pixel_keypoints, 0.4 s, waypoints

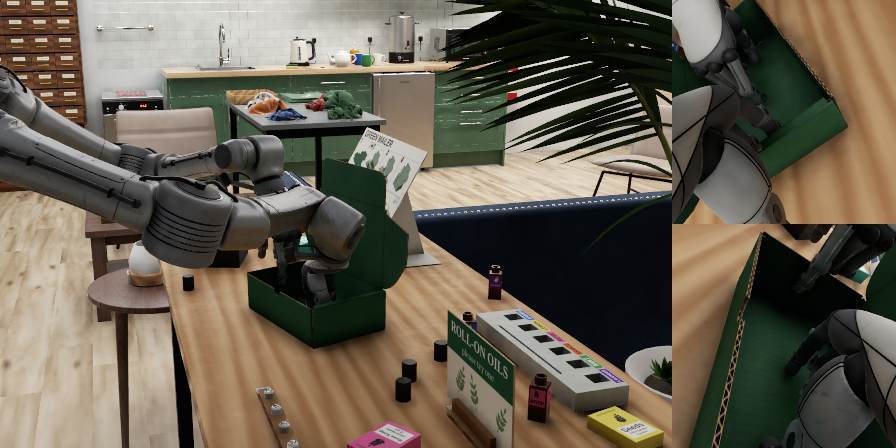R -35 175 1503, 2 96 26, -26 -25 93, 42, tips 13 11 130, 16 92 132, 7 47 80, -11 44 71. L -129 88 1642, -11 89 45, -54 -43 72, 66, tips 9 10 133, 23 -102 136, 7 -43 77, -11 -44 71. Base. Camera 571, -1 -97 -26

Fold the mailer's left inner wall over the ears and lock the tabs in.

R479561502483660504475643500t500500500i501496501m500500500r500500500 L440485505427553501446578502t500501500i501505501m500499501r500500500 B500500500
